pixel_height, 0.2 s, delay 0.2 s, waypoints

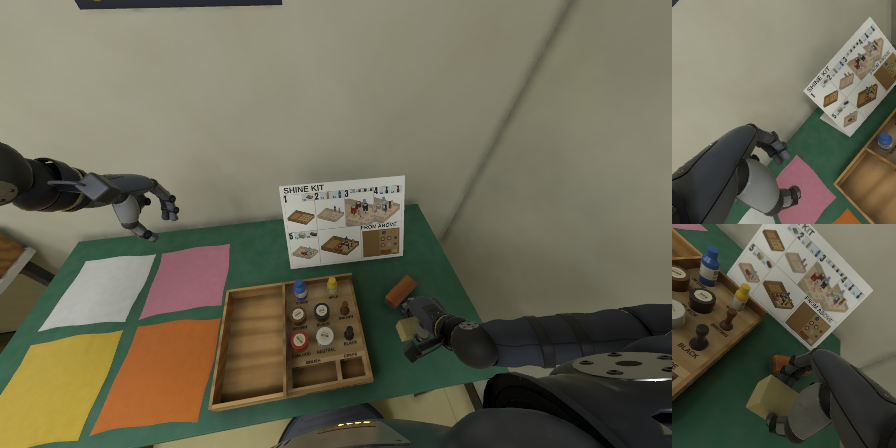R 199 643 215, 0 100 0, -24 0 97, 40, tips 15 17 124, 24 72 125, 7 72 125, -10 43 56, -22 42 51. L -332 339 297, 0 100 0, -13 0 -99, 36, tips 15 -21 125, 24 -72 125, 6 -72 126, -10 -40 66, -21 -39 59. Base. Head -12 49. Camera 761, 0 75 66, 100 0 0

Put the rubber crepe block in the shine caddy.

R385340117500497500486t501510498i500495499m500496498r500500500l500500500 L159224422500501500501t499501500r500500500l500500500 B500500499 E498499
